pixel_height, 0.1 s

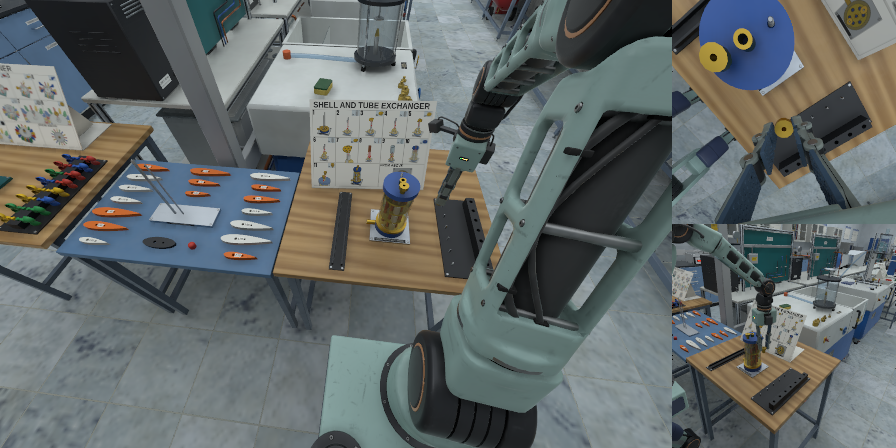R 284 496 458, 0 100 0, 43 -1 90, 25. Base. Camera 704, 0 81 59, 100 0 0

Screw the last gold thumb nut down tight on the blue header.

R441184233500470500489
